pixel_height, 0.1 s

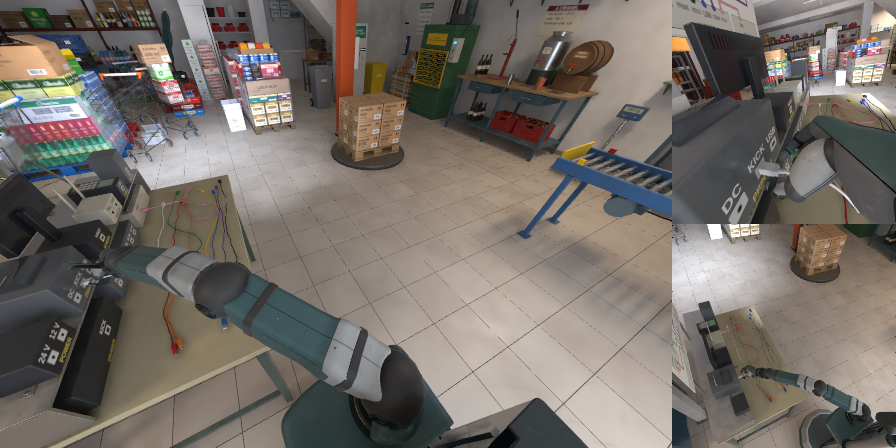R -721 567 394, -70 65 -30, -39 0 92, 17, tips 15 25 124, 15 69 126, 6 43 74. Base. Head -28 42. Camera 766, 0 67 74, 100 0 0

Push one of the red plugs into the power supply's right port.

R099272209501501499499t500500500i500500500m500500501 B500500500
